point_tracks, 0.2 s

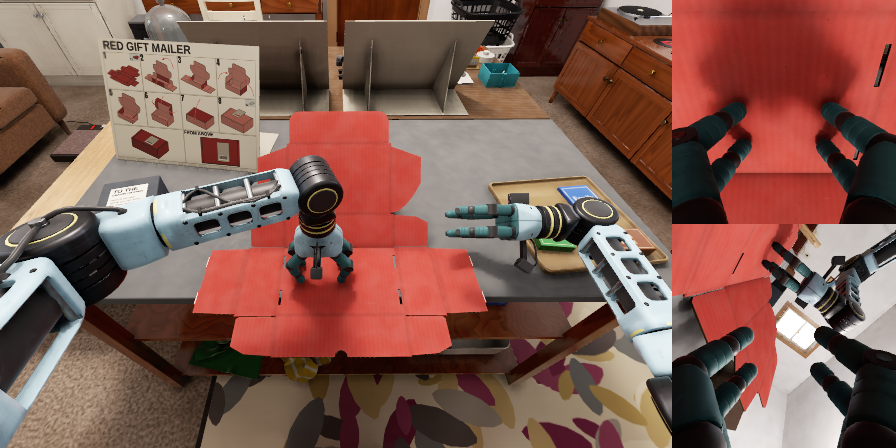R 227 -3 567, -99 0 11, -11 -6 -99, 50, tips 19 -33 131, 19 33 131, -19 33 131, -19 -33 131. L -30 90 606, 0 66 75, -100 0 1, 62, tips 19 39 131, 19 -39 131, -19 -38 131, -19 39 131. Base. Head 0 49. Camera 1311, 0 -66 -75
0: (525.8, 221.4, 0.553)
1: (452.0, 222.9, 0.601)
2: (462.8, 220.3, 0.532)
3: (0.019, -0.033, 0.131)
4: (0.019, 0.033, 0.131)
5: (-0.019, 0.033, 0.131)
6: (-0.019, -0.033, 0.131)
10: (317.2, 229.6, 0.515)
11: (299.4, 268.3, 0.606)
12: (340.7, 268.4, 0.606)
13: (0.019, 0.039, 0.131)
14: (0.019, -0.039, 0.131)
15: (-0.019, -0.038, 0.131)
16: (-0.019, 0.039, 0.131)
base: (0.000, 0.000, 0.000)
head: (0.001, 0.848)

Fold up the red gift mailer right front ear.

0: (541.7, 251.8, 0.520)
1: (462.7, 257.1, 0.563)
2: (476.0, 248.8, 0.497)
4: (0.019, 0.034, 0.131)
10: (318.1, 235.9, 0.523)
11: (301.4, 273.5, 0.613)
12: (340.1, 273.6, 0.613)
13: (0.020, 0.034, 0.131)
14: (0.019, -0.039, 0.132)
15: (-0.019, -0.039, 0.131)
